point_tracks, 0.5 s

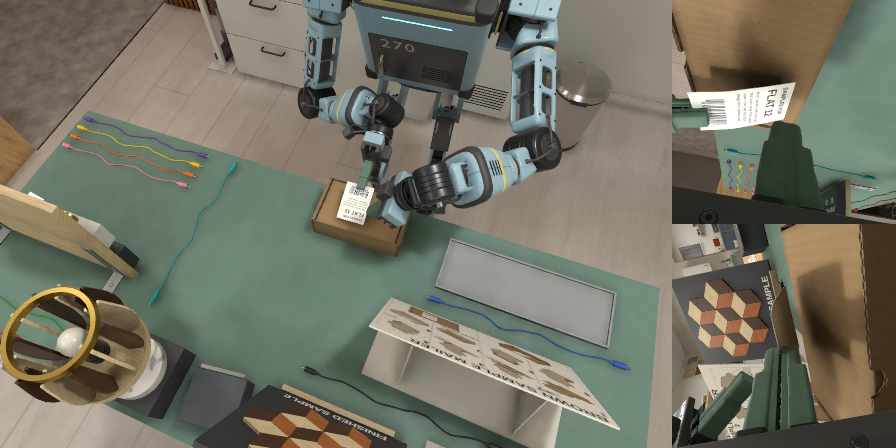R 64 -96 1109, -32 93 -17, 13 23 97, 0. L 85 -30 1030, -49 22 84, -36 83 -43, 0. Base. Camera 1913, -6 -47 -88
0: (375.4, 141.0, 1.130)
1: (360.5, 183.1, 1.099)
2: (361.1, 185.6, 1.119)
10: (404.2, 195.7, 0.928)
11: (370.5, 213.4, 1.025)
12: (373.3, 206.3, 1.034)
base: (0.000, 0.000, 0.000)

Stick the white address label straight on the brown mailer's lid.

0: (375.1, 143.7, 1.140)
1: (360.3, 185.4, 1.108)
2: (361.0, 188.1, 1.130)
10: (388.9, 195.5, 0.950)
11: (357.3, 212.9, 1.047)
12: (360.2, 205.9, 1.055)
